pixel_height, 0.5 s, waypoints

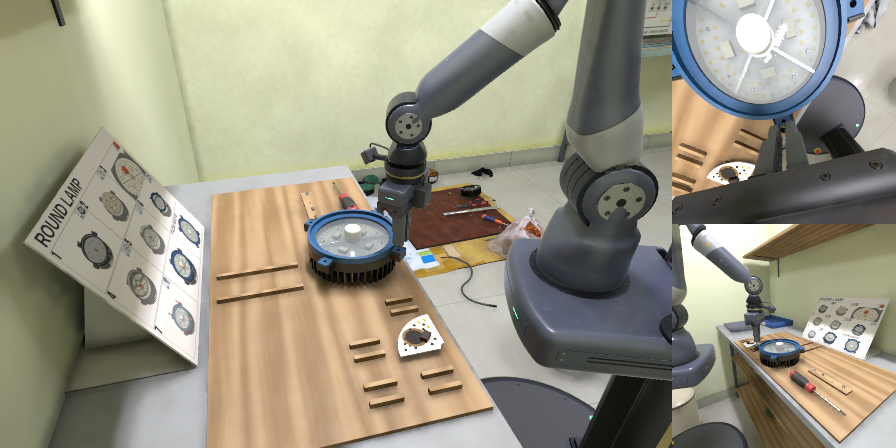R 108 446 674, 0 100 0, 53 0 85, 8. Camera 545, -1 52 85, 100 2 0

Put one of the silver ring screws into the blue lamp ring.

R399241086500500500492
